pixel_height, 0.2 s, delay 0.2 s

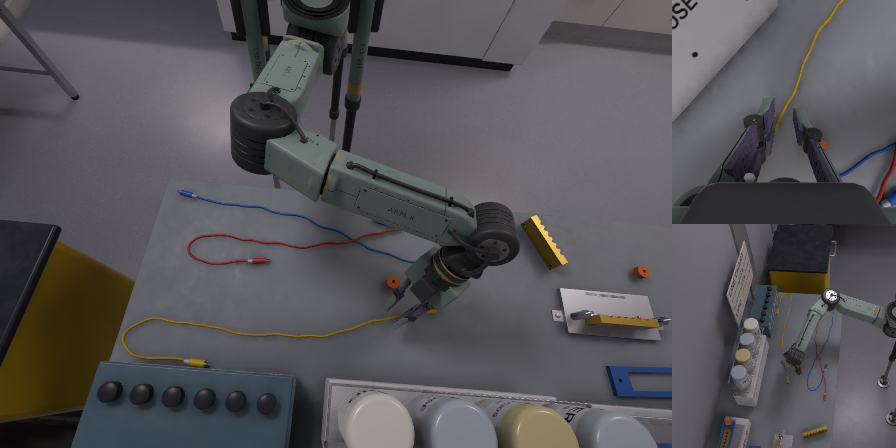R 166 640 110, -34 90 -28, -62 2 79, 23. Base. Camera 697, 6 91 41, 100 -7 0

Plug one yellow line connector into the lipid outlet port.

R407310071524448494500 B500500500
